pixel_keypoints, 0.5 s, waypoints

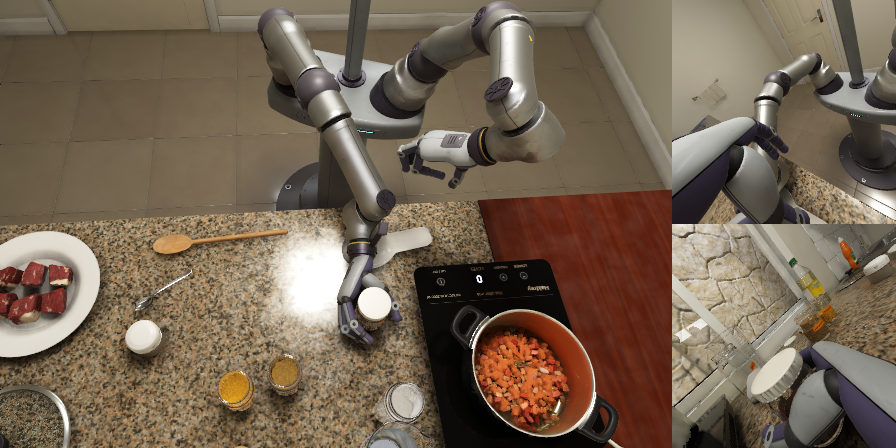R 91 209 923, 57 81 -13, -80 50 -32, 61, tips 17 12 137, 26 89 138, 5 91 138, -16 95 134. L 192 -104 918, -6 45 89, 89 43 -16, 80, tips 17 -3 137, 27 -100 138, 6 -100 138, -11 -30 89. Camera 945, 6 -47 -88

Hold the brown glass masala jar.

R510578501556636500530667504t500500500i500490500m500489500r500492500 L610367500617438499570406500t500500501i500500500m500500500r500500500
